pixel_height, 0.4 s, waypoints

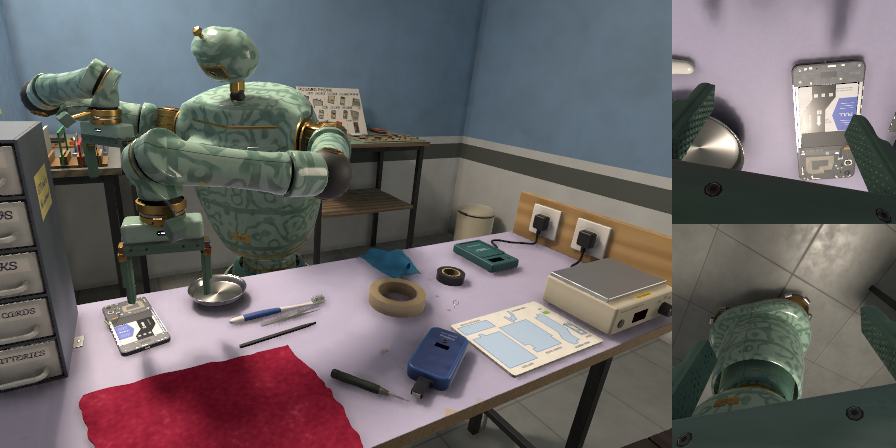R -512 244 935, -1 100 0, -94 -1 34, 110. L -249 333 574, 0 100 -1, -94 0 -34, 100. Base. Camera 419, 2 34 94, 100 -5 0

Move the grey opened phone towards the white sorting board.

R112174176 L133287083500468501500 B500500500
